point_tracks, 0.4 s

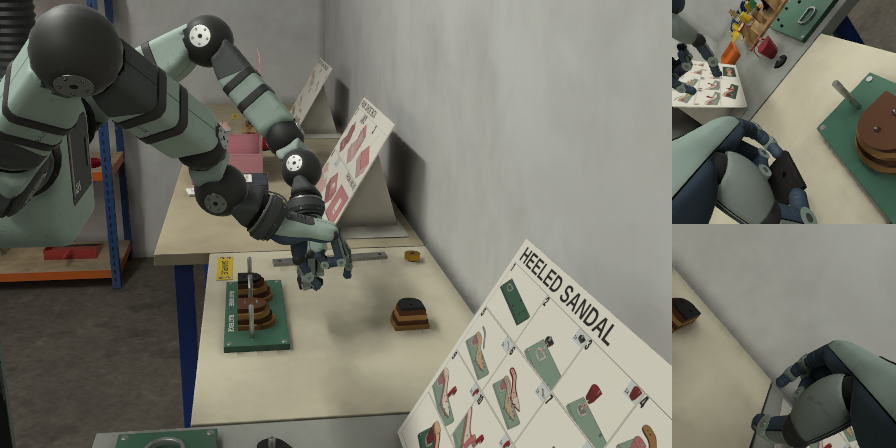R -7 75 1044, 32 89 32, 94 -34 2, 20, tips 12 17 104, 13 62 105, 5 36 62, -9 34 56. L -54 103 1225, 0 95 30, -18 -29 94, 22, tips 13 -15 91, 14 -63 91, 5 -37 54, -9 -35 49. Base. Camera 553, 1 -95 -31
0: (302.1, 199.6, 1.006)
1: (316.8, 280.7, 1.044)
2: (343.3, 271.1, 1.044)
3: (0.012, 0.017, 0.104)
4: (0.013, 0.062, 0.105)
5: (0.005, 0.036, 0.062)
6: (-0.009, 0.034, 0.056)
10: (301.7, 216.1, 1.189)
11: (301.0, 280.4, 1.244)
12: (304.5, 289.8, 1.205)
13: (0.013, -0.015, 0.091)
14: (0.014, -0.063, 0.091)
15: (0.005, -0.037, 0.054)
16: (-0.009, -0.035, 0.049)
base: (0.000, 0.000, 0.000)

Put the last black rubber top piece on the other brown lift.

0: (301.8, 199.4, 1.006)
1: (316.7, 280.6, 1.043)
2: (343.0, 271.0, 1.044)
3: (0.012, 0.017, 0.105)
4: (0.012, 0.062, 0.105)
10: (241.4, 217.8, 1.184)
11: (244.5, 283.6, 1.233)
12: (245.0, 289.9, 1.208)
13: (0.014, -0.027, 0.088)
14: (0.016, -0.052, 0.088)
15: (0.005, -0.038, 0.053)
16: (-0.009, -0.036, 0.047)
